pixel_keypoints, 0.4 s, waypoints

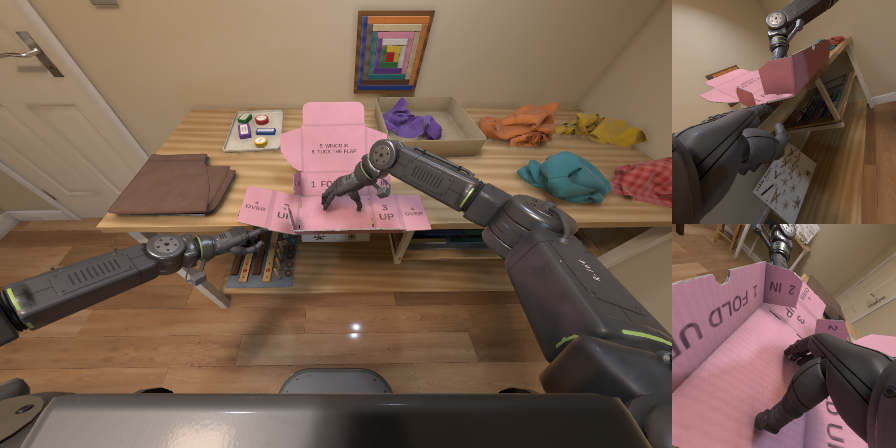R 19 -47 647, -2 61 79, -100 -6 2, 81, tips 14 -7 103, 18 89 104, 3 90 105, -10 90 103, -24 88 86. L -217 73 618, 43 44 79, -64 77 -8, 0, tips 27 -66 79, 23 -120 82, 5 -34 54, -8 -32 50, -19 -32 46. Base. Head 0 52. Camera 1293, 0 -62 -79

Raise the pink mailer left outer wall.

R507430514523479510488475513t499501500i500500500m498498502r500500500l501500500 L380456420410499442416493441t500500500i499496496m500500500r500501501 B500500500
